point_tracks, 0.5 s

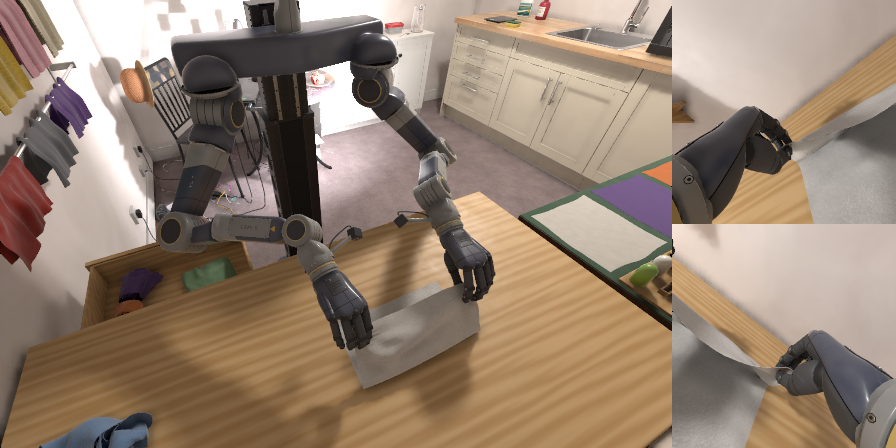R 49 220 607, 26 92 29, 43 15 -89, 0, tips 15 43 123, 21 55 126, 4 53 124, -12 49 121, -28 51 109. L 277 152 674, 17 95 26, -27 -20 94, 0, tips 16 -43 121, 21 -57 124, 4 -59 124, -13 -56 122, -27 -58 110. Base. Camera 1449, -3 -74 -67
0: (344.2, 282.8, 0.572)
1: (357.5, 334.0, 0.616)
2: (362.7, 338.9, 0.598)
3: (0.015, 0.043, 0.123)
4: (0.021, 0.055, 0.126)
5: (0.004, 0.053, 0.124)
6: (-0.012, 0.049, 0.121)
7: (-0.028, 0.051, 0.109)
10: (459.8, 241.2, 0.644)
11: (460.6, 291.5, 0.684)
12: (466.7, 295.4, 0.665)
13: (0.016, -0.043, 0.121)
14: (0.021, -0.057, 0.124)
15: (0.004, -0.059, 0.124)
16: (-0.013, -0.056, 0.122)
17: (-0.027, -0.058, 0.110)
base: (0.000, 0.000, 0.000)

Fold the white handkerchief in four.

0: (337.5, 277.5, 0.622)
1: (350.2, 325.6, 0.664)
2: (354.8, 329.9, 0.646)
3: (0.016, 0.050, 0.121)
4: (0.020, 0.049, 0.123)
5: (0.004, 0.052, 0.124)
7: (-0.027, 0.051, 0.109)
10: (445.5, 239.7, 0.693)
11: (447.3, 286.9, 0.732)
12: (452.7, 290.3, 0.713)
13: (0.016, -0.045, 0.121)
14: (0.021, -0.055, 0.123)
17: (-0.027, -0.059, 0.110)
